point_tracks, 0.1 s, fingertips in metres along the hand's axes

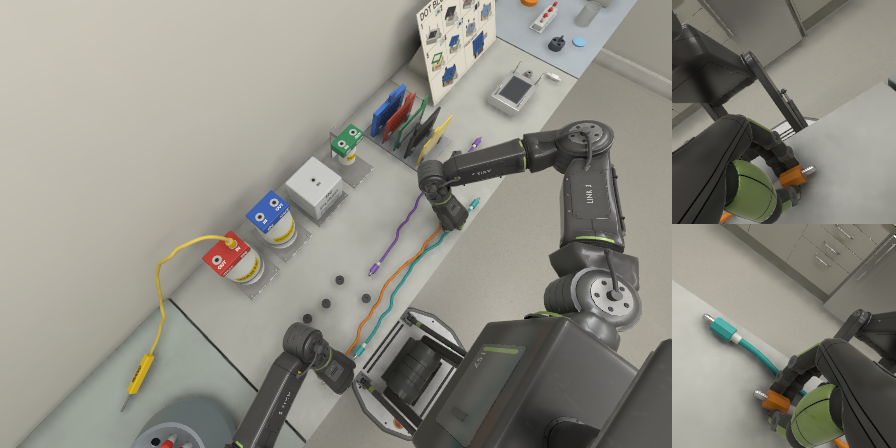R 332 -17 909, 4 24 97, 78 60 -18, 13, tips 14 32 124, 24 60 125, 6 61 125, -10 40 61, -21 39 55. L -12 385 770, -9 36 93, -77 -61 17, 13, tips 15 -32 124, 25 -60 125, 7 -61 125, -9 -40 61, -21 -40 55. Base. Camera 1670, -2 -34 -94
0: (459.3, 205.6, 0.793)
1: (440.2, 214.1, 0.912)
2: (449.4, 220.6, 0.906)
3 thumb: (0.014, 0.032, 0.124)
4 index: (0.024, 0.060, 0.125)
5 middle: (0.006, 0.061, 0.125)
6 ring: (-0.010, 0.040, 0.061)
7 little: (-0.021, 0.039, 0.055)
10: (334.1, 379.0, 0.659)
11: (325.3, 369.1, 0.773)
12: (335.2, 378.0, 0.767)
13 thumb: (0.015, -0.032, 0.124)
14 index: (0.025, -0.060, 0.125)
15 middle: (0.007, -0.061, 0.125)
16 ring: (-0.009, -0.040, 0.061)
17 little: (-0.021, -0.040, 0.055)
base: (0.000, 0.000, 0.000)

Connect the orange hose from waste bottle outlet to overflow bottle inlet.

0: (460.5, 204.2, 0.783)
1: (442.9, 214.2, 0.902)
2: (448.5, 218.2, 0.898)
3 thumb: (0.018, 0.059, 0.114)
4 index: (0.021, 0.045, 0.120)
5 middle: (0.006, 0.049, 0.119)
6 ring: (-0.010, 0.041, 0.058)
7 little: (-0.021, 0.040, 0.053)
10: (333.9, 379.8, 0.650)
11: (326.9, 371.4, 0.763)
12: (333.0, 376.9, 0.760)
13 thumb: (0.019, -0.060, 0.113)
14 index: (0.021, -0.046, 0.120)
15 middle: (0.006, -0.048, 0.119)
16 ring: (-0.010, -0.040, 0.059)
17 little: (-0.021, -0.040, 0.054)
